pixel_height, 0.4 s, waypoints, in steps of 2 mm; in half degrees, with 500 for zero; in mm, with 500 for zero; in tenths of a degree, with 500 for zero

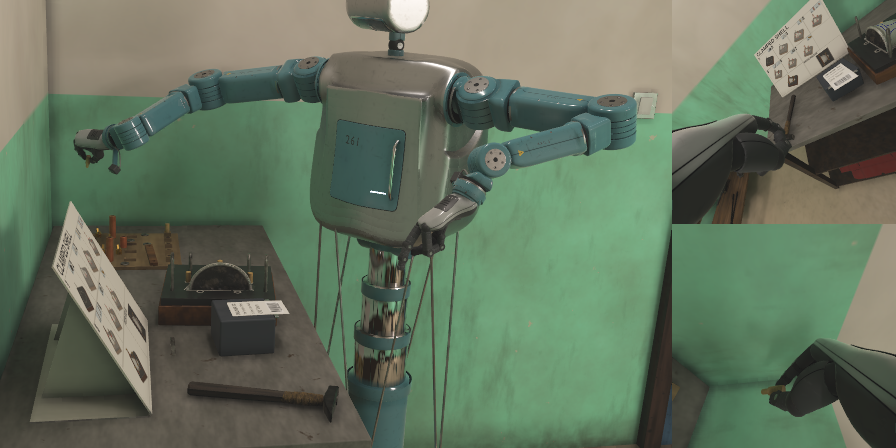R -622 453 2222, -22 65 73, -92 -39 6, 0, tips 15 37 124, 16 58 125, 7 45 63. L 211 483 1555, 0 100 0, 83 0 55, 0, tips 33 -78 95, 29 -110 121, 5 -40 64. Base. Camera 1535, 2 26 97, 100 -6 0

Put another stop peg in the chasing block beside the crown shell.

R089177522496496496500t502515495i502487495m500501499 L431263526t500500500i500500500m500500500 B500500500
